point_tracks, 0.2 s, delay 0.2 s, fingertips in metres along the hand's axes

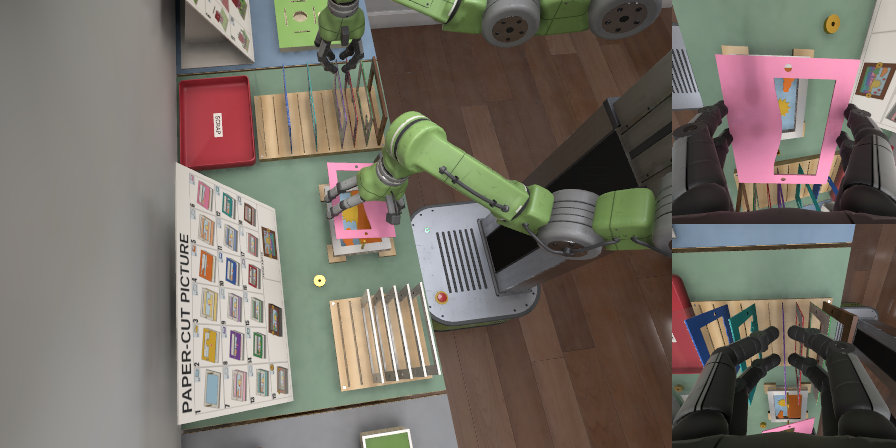R 6 -367 966, -5 35 94, 99 -11 9, 9, tips 18 -13 147, 18 12 147, -18 12 147, -18 -12 146. L 57 -38 897, -27 36 89, -95 3 -30, 125, tips 18 73 147, 18 -68 147, -18 -68 147, -18 72 146. Base. Camera 941, 5 -34 -94
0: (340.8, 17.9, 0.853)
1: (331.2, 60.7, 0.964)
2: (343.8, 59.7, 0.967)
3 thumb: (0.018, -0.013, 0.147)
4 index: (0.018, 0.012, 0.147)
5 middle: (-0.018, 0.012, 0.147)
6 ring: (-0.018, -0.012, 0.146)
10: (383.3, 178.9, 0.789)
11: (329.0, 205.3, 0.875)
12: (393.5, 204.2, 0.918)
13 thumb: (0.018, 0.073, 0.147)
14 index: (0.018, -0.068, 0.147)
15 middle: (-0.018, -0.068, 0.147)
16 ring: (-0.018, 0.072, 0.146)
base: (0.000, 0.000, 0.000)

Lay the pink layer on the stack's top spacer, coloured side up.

0: (340.9, 17.9, 0.853)
1: (331.3, 60.7, 0.964)
2: (344.0, 59.7, 0.967)
6 ring: (-0.018, -0.013, 0.147)
10: (367.9, 185.8, 0.806)
11: (330.3, 212.7, 0.911)
12: (389.7, 206.8, 0.925)
13 thumb: (0.018, 0.055, 0.151)
14 index: (0.018, -0.038, 0.150)
15 middle: (-0.018, -0.039, 0.151)
16 ring: (-0.018, 0.039, 0.152)
